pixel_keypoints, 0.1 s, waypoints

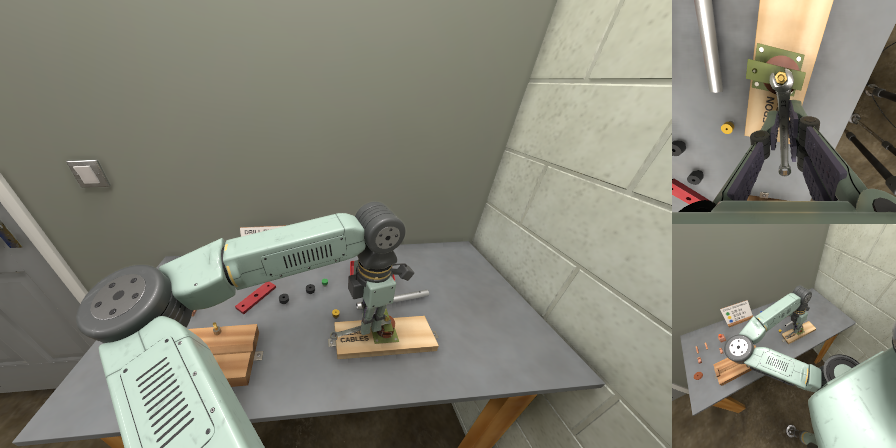R 73 216 537, 0 86 51, 29 49 -82, 11. Base. Camera 548, 0 -86 -51

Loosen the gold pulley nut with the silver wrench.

R540590480532644473539655494 B500500500
